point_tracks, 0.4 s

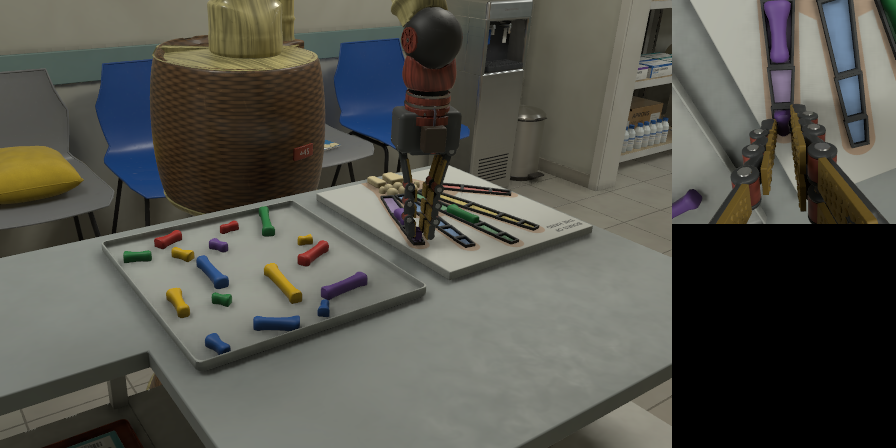R 127 -1 1049, -2 92 40, 98 -6 18, 13. Base. Camera 1289, 2 -91 -40
0: (423.3, 147.3, 1.001)
1: (407.7, 222.9, 1.046)
2: (428.1, 221.6, 1.052)
base: (0.000, 0.000, 0.000)

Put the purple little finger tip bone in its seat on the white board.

0: (423.1, 152.0, 1.003)
1: (402.8, 227.5, 1.047)
2: (432.5, 225.7, 1.056)
